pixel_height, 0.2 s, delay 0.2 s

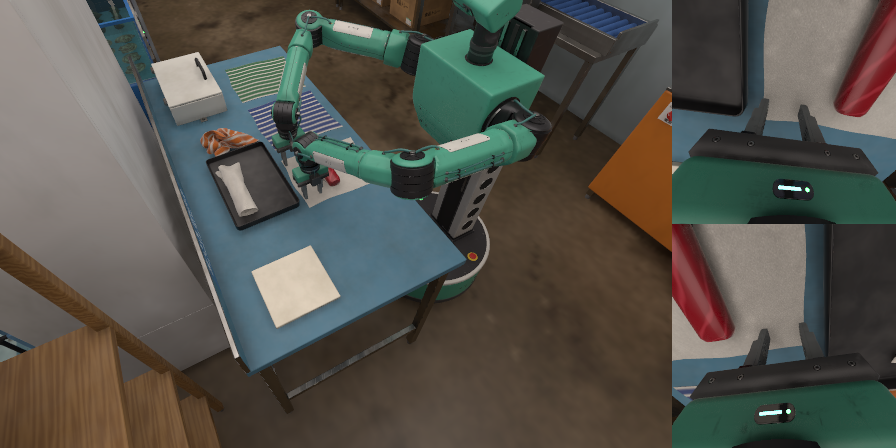R -175 941 1005, 0 100 0, -88 0 -47, 44. L -92 940 840, 1 100 1, 88 -1 47, 44. Base. Camera 967, -1 80 60, 100 1 0

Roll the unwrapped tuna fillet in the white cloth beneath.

R291161014500500500500 L312194014500500500500 B500500500
